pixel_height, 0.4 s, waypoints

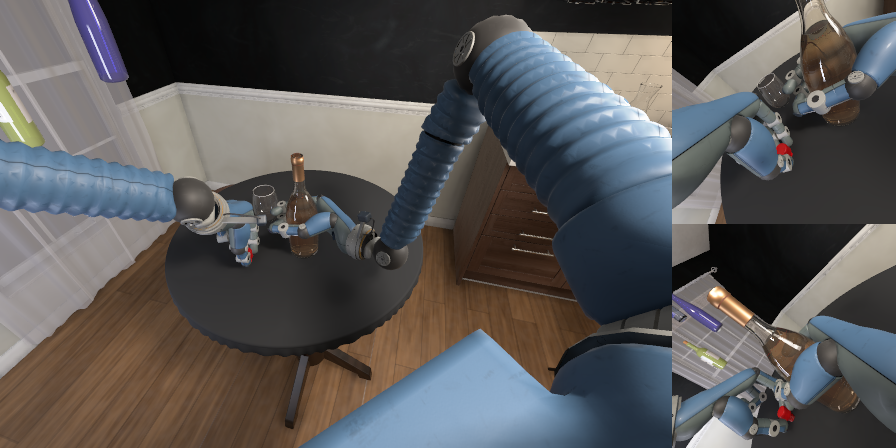R -156 501 618, -99 14 -5, -5 0 100, 21, tips 27 48 196, 37 107 197, 7 84 197, -22 96 193. L -246 576 572, 0 100 0, 10 0 -100, 20, tips 26 -54 197, 42 -98 199, 11 -100 199, -19 -69 90. Camera 615, 0 64 77, 100 0 0

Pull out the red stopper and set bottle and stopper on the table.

R278221113500500498514t500493500i500509501m500512501r500511500 L245252038500500500514t500509500i500492500m500492500r500501502
